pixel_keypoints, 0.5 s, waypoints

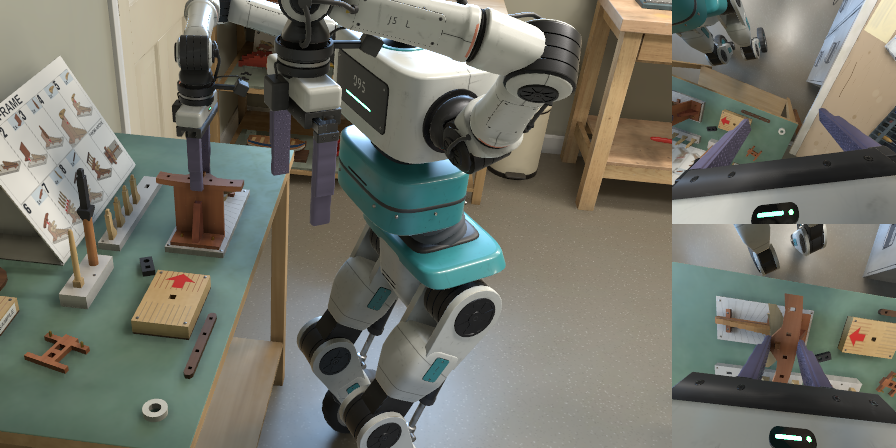R -271 -93 1480, -6 84 53, -11 53 -84, 47. L -49 -46 978, -6 84 53, 42 50 -76, 128. Base. Camera 864, 6 -84 -53

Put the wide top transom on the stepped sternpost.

R362348500370415504359444496 L465321500 B500500500
